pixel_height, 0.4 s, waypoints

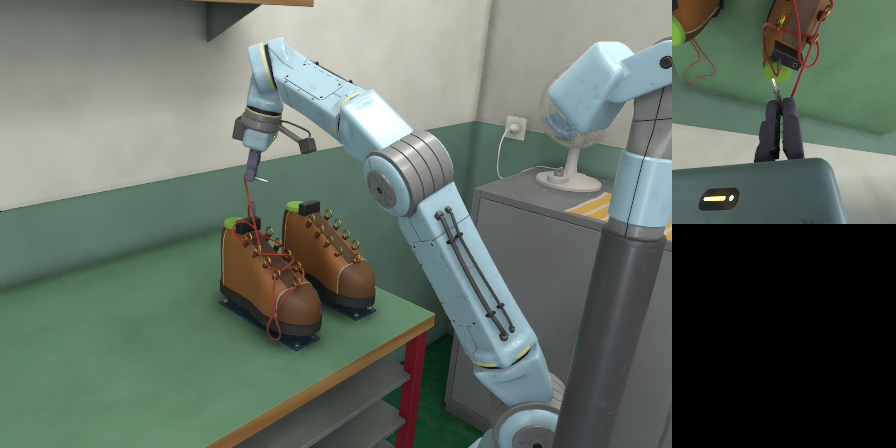R -140 286 989, -21 98 6, -10 4 -99, 5. Base. Camera 563, 2 36 93, 100 -5 0

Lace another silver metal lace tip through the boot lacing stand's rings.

R271156302499592517495 B500500500
